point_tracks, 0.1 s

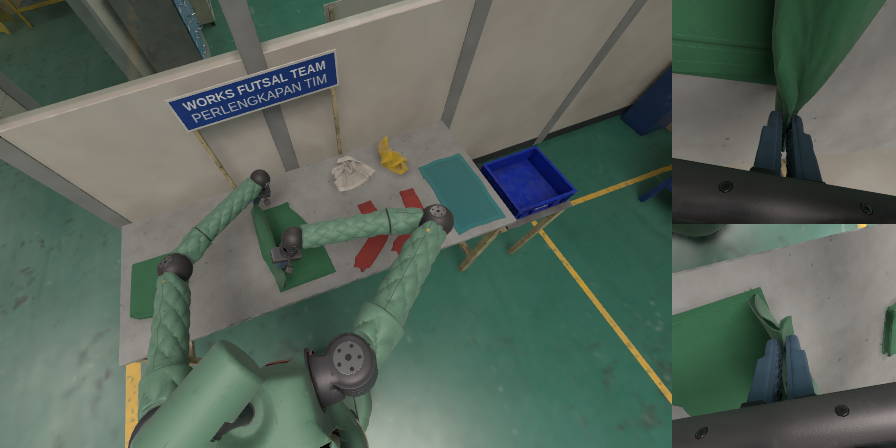R -225 169 1193, -35 55 75, -88 8 -47, 6. L -405 -112 1480, -32 42 85, -88 20 -43, 6. Base. Camera 2160, -9 -46 -88
0: (286.7, 250.0, 1.102)
1: (283.0, 263.8, 1.199)
2: (276.9, 264.7, 1.187)
10: (257.3, 188.6, 1.378)
11: (252.4, 201.4, 1.474)
12: (257.7, 200.5, 1.485)
base: (0.000, 0.000, 0.000)

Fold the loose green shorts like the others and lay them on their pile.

0: (296.3, 248.1, 1.119)
1: (291.3, 262.2, 1.214)
2: (285.0, 263.0, 1.201)
10: (261.9, 188.7, 1.387)
11: (256.0, 201.1, 1.482)
12: (261.3, 200.3, 1.494)
